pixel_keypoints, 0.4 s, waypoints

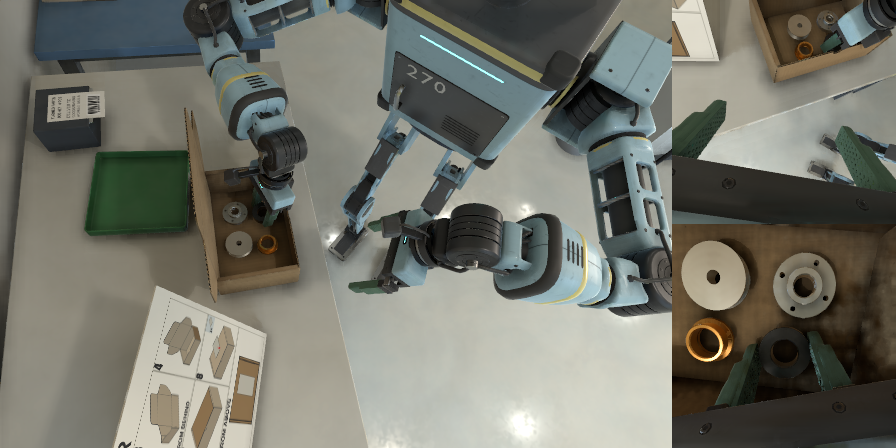R -163 -28 934, -31 53 79, -51 -79 33, 47. L 53 54 722, -64 18 75, 30 -83 46, 110. Base. Camera 859, 13 -44 -89

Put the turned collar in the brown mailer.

R437431501434502499418459503 L585531501 B500500500
